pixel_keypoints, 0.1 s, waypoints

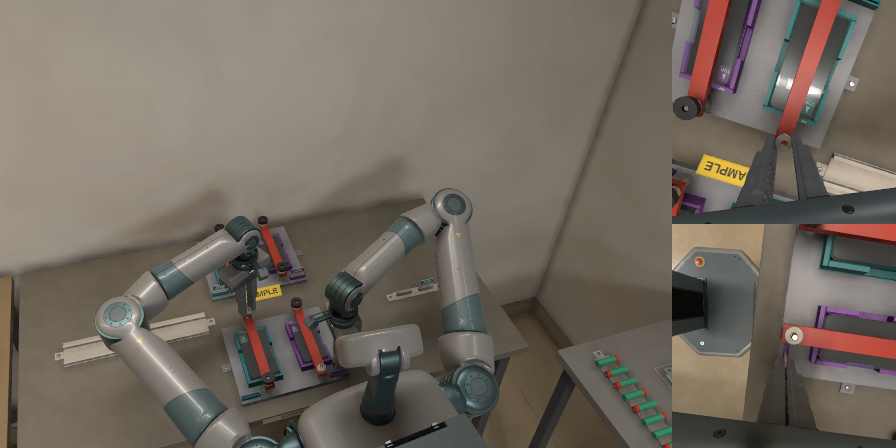R 6 347 1619, -5 76 65, -33 -62 71, 0. L -234 221 1707, -5 76 65, -69 45 -57, 20. Base. Camera 1379, 5 -76 -65

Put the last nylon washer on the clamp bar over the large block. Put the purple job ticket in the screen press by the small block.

R503660501502709503500704500 L409576500408627504413621497 B500501500
